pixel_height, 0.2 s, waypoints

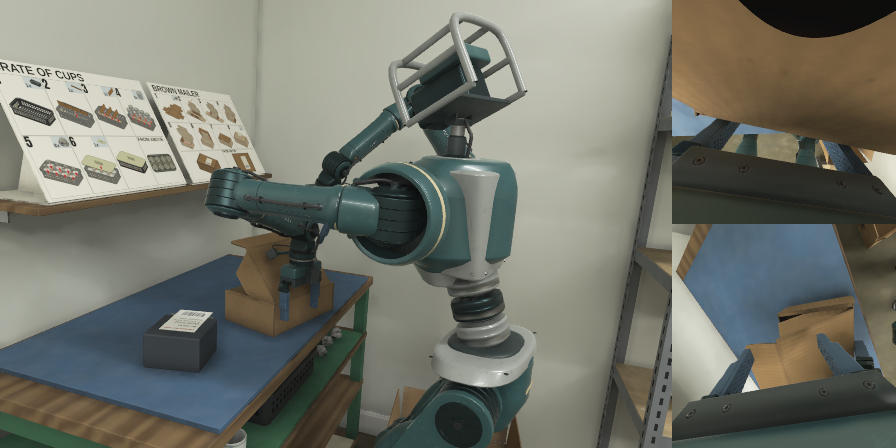R -63 286 1343, -34 91 24, 74 41 -53, 88. L -65 453 1165, 0 100 -1, 56 0 83, 110. Base. Camera 518, 1 19 98, 100 -6 0

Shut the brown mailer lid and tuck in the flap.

R288234228500500501497 L299308064500499499500 B500500500
